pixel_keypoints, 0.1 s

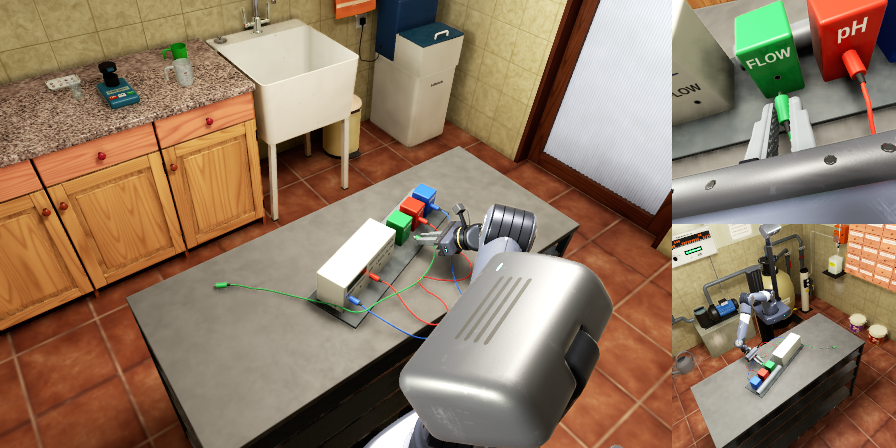R 257 44 1448, -71 4 70, 58 -54 61, 14. Base. Camera 1929, 2 -73 -69

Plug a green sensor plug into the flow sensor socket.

R619519502583523505586518499 B500500500
